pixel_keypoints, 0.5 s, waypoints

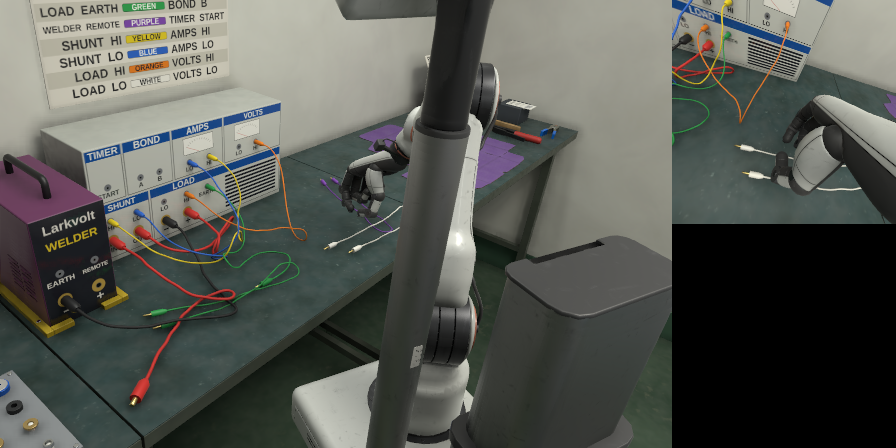R 51 -23 1377, -22 94 26, -59 -34 73, 9, tips 25 45 155, 25 88 157, 9 62 105, -14 57 94, -30 55 85. Base. Camera 717, 8 -87 -49

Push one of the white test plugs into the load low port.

R520444499509512502503508496t499499500i500500499m500500500r500500500l501500500 B500500500
